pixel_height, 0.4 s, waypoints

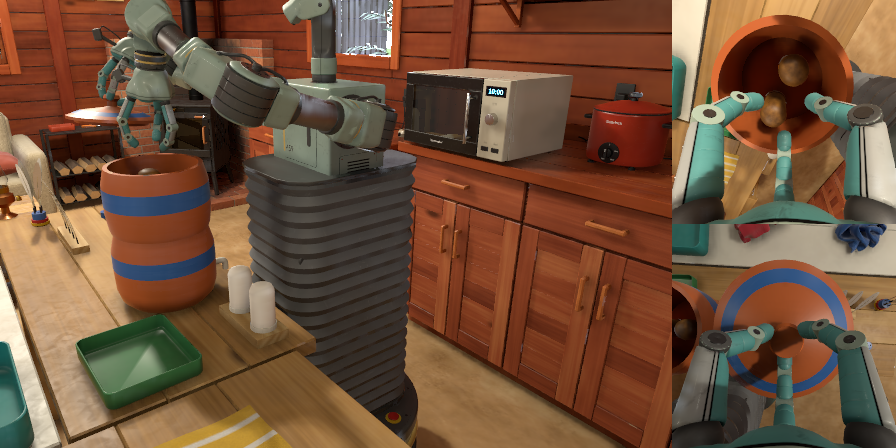R -550 151 1297, -41 84 -35, -24 27 93, 28, tips 0 -21 145, 21 13 146, -17 11 145. L -388 215 1078, -14 98 10, -2 -11 99, 51, tips 0 34 147, 29 -16 147, -29 -16 147. Base. Camera 579, 0 35 94, 100 0 0

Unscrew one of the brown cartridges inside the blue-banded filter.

R109094429500505501485t500528483i460478468m536479470 L150139364500499500501t500501500i500500500m500500500 B500500500
